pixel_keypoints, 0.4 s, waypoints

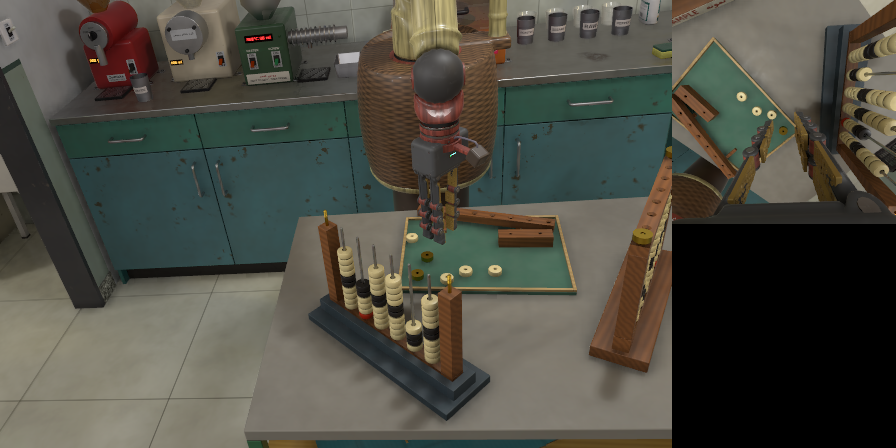R 192 1 1068, 13 83 55, -75 44 -50, 35. Base. Camera 781, -12 -83 -54

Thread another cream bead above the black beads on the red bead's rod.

R660459592667528586650547588 B500500500
